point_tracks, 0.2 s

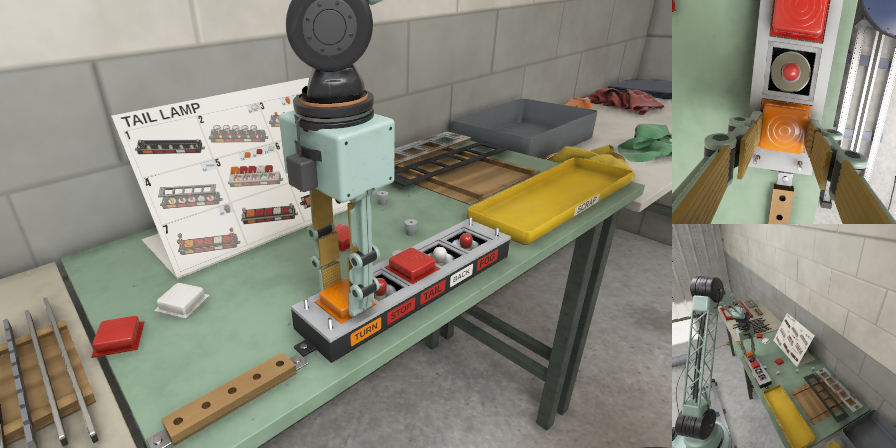R 12 85 639, 6 86 50, 61 37 -70, 53. Base. Camera 444, -5 -88 -46
0: (338.8, 208.4, 0.579)
1: (327.5, 272.6, 0.664)
2: (360.4, 296.7, 0.613)
base: (0.000, 0.000, 0.000)

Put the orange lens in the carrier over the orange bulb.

0: (339.4, 207.4, 0.585)
1: (328.5, 274.2, 0.666)
2: (359.5, 295.8, 0.617)
